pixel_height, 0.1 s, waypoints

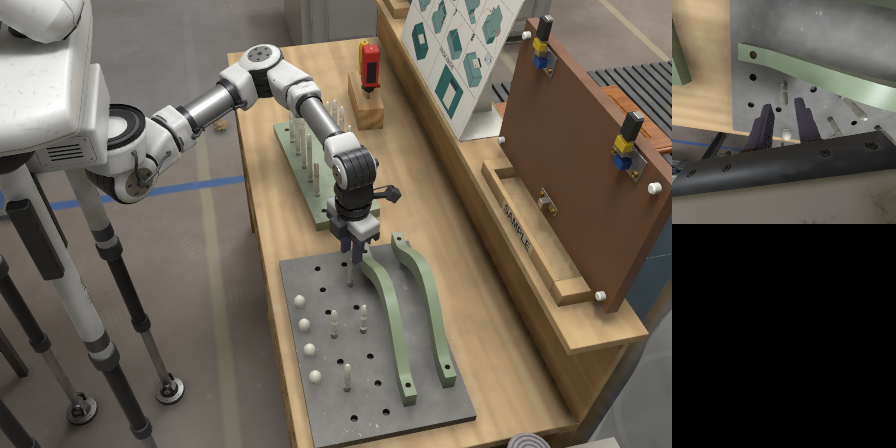R 32 952 834, -1 100 0, 59 0 -80, 28. Camera 1079, 0 72 69, 100 0 0

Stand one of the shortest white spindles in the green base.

R350260102
